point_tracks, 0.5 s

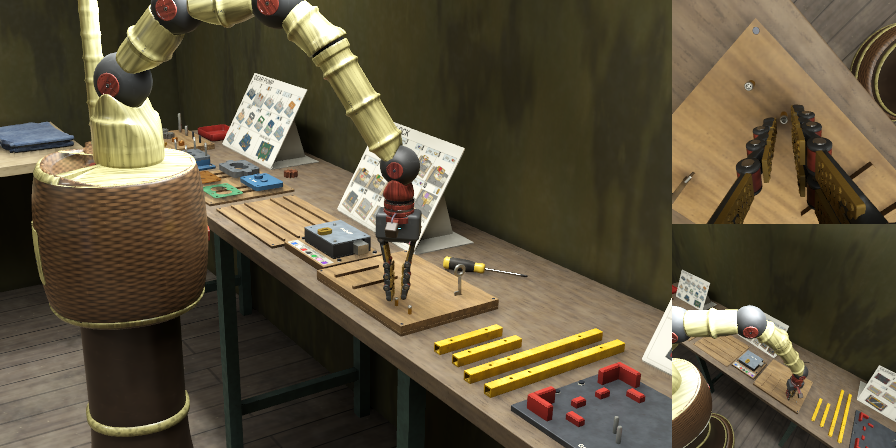R 132 141 1867, 0 94 33, -98 -6 19, 16. Base. Camera 801, -1 -94 -33
0: (397.3, 236.4, 1.827)
1: (404.5, 289.1, 1.863)
2: (388.1, 287.9, 1.870)
base: (0.000, 0.000, 0.000)

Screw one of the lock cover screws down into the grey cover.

0: (397.2, 237.1, 1.829)
1: (400.8, 289.7, 1.866)
2: (391.6, 289.0, 1.870)
